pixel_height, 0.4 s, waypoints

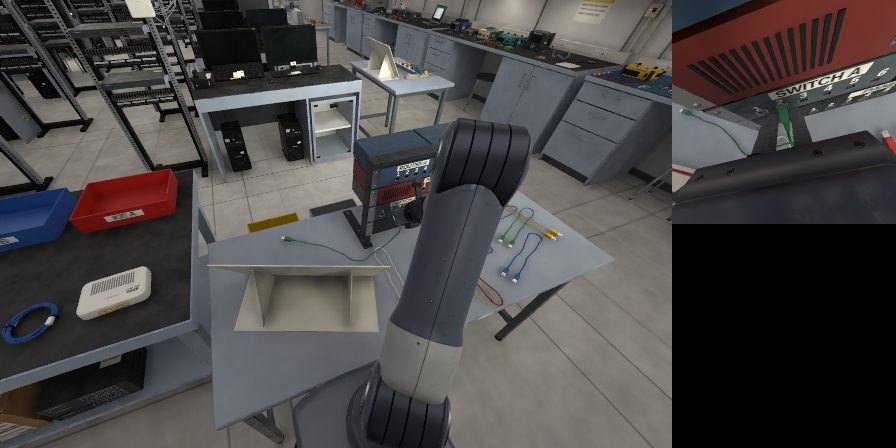R 195 592 634, -24 71 67, 94 -1 34, 21. Base. Head -20 45. Camera 753, 0 71 71, 100 0 0

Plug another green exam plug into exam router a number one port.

R398215186500499500505 B500500500
